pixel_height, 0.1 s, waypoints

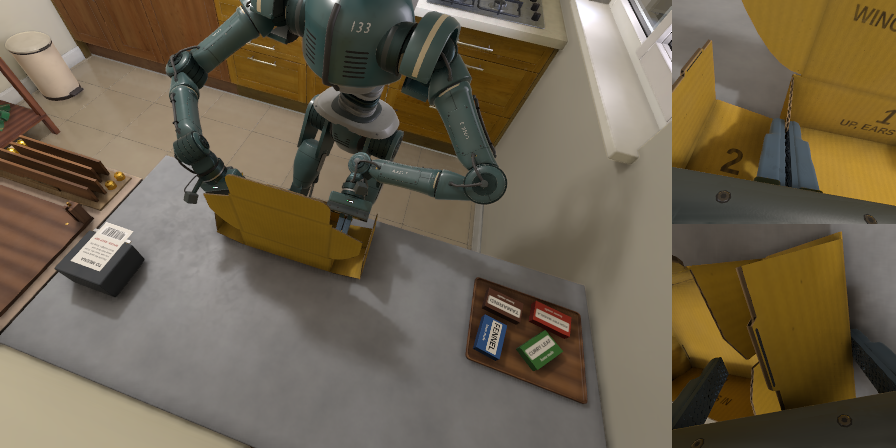R -190 712 517, 48 87 -15, -83 50 26, 110. L 62 700 414, -27 46 -85, -95 0 30, 2. Base. Camera 762, 7 83 56, 100 -8 0

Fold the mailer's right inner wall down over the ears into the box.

R250202082498500495499 L337242058498500500498 B500499500
